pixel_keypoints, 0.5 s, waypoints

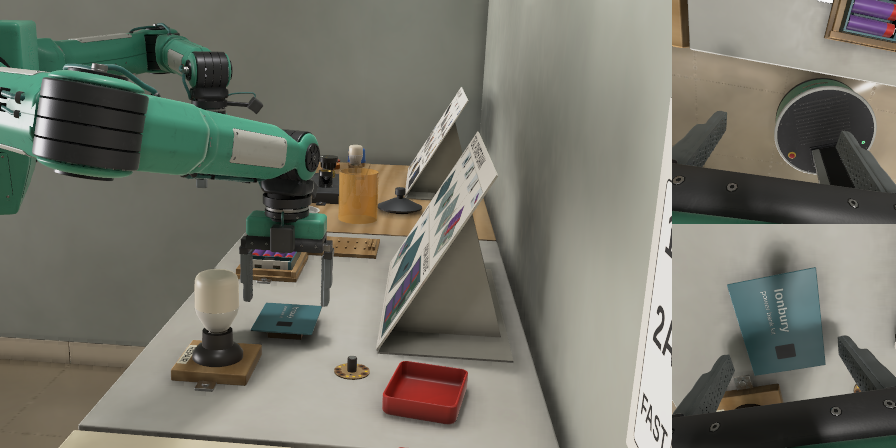R -73 104 1157, -2 97 25, 99 5 -11, 104. L -252 -97 1574, -3 97 26, -12 25 -96, 110. Camera 460, 2 -97 -25

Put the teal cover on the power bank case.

R451502518411614518491620518 L374337500365436500383418500
